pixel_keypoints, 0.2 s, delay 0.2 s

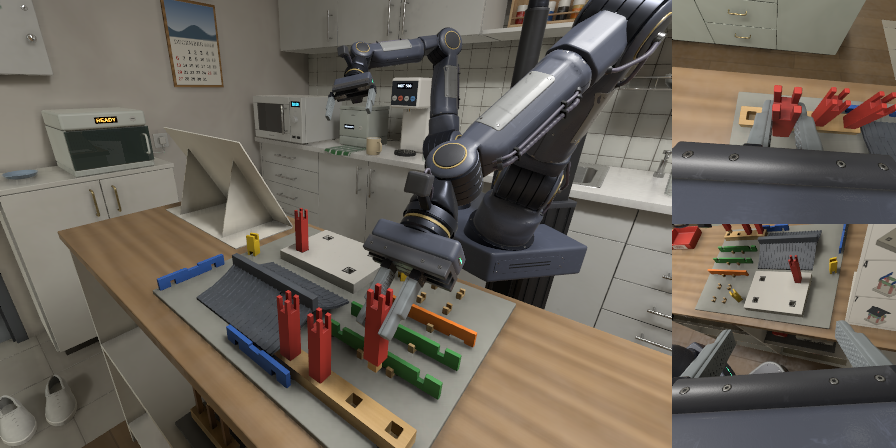R 34 -312 925, -18 89 -43, -91 2 42, 110. L 48 115 389, -50 82 -28, -75 -26 60, 21. Base. Camera 1269, 1 -92 -38

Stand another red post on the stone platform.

R518286501533326501490337501 L588466670546564665558571703 B500500500
